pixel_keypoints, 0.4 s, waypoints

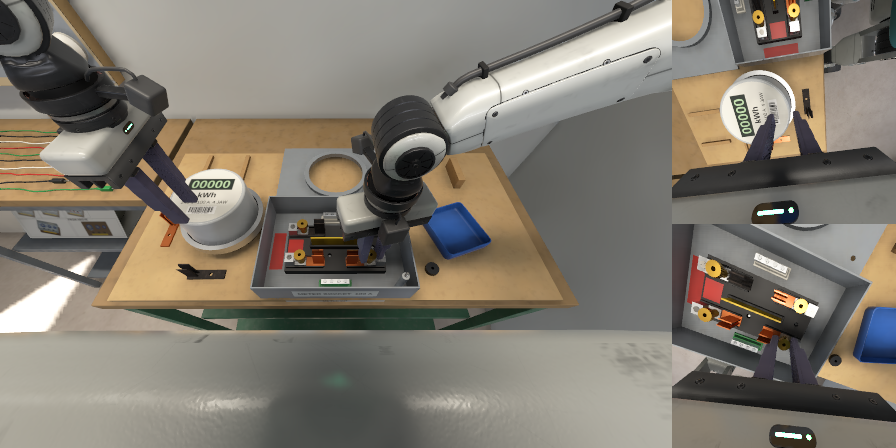R 68 57 436, 0 54 84, 97 -20 13, 22. L -264 -30 387, 0 54 84, 0 84 -54, 34. Base. Head 0 57. Camera 474, 0 -54 -84

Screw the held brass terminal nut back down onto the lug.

R544492498528539512538547487 L294388500341492500353455500 E500499
